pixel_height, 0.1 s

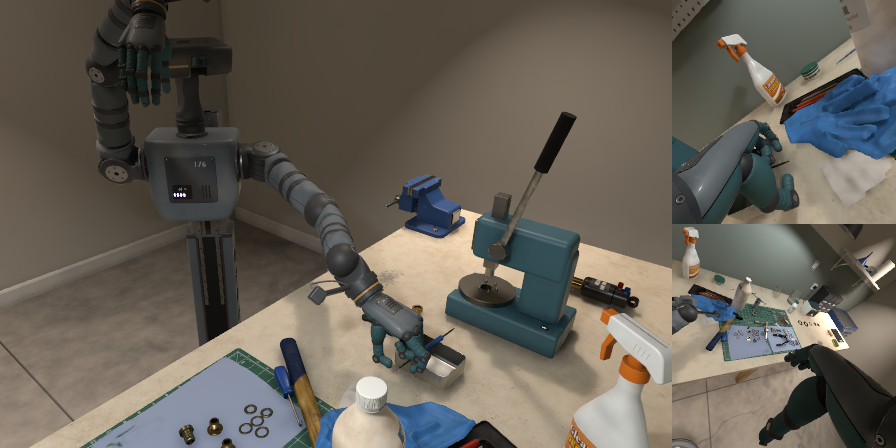R -321 164 920, 0 100 0, 10 0 -100, 96, tips 15 -12 123, 21 106 124, 4 106 125, -13 107 122, -28 104 102. L 128 591 675, 19 96 -20, -77 27 58, 22, tips 16 -22 106, 17 -72 108, 6 -44 74, -10 -40 66, -21 -39 60. Camera 619, 1 42 91, 100 -2 0

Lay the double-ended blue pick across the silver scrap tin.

R159092455500500500500 L400369033500500500501t500500501i500500500m499500500r500500500l500500500
